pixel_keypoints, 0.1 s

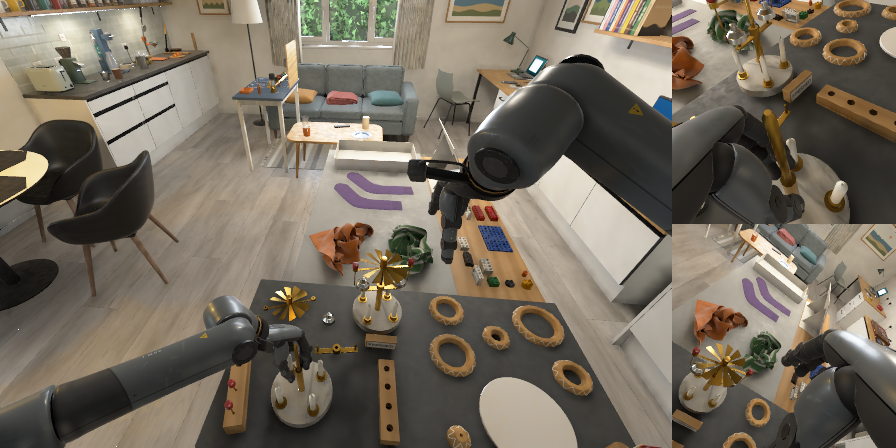R 175 9 487, 0 79 61, 17 -61 78, 96, tips 17 -13 122, 29 106 123, 6 107 125, -18 107 121. L -87 326 674, 23 94 24, -56 33 -76, 24, tips 17 -26 123, 25 -67 124, 6 -67 124, -13 -40 66. Base. Camera 792, 0 -79 -62

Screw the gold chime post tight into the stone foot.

R626406501 L437655479458730491465700508t500500500i500500500m500500500r500500499 B500500500
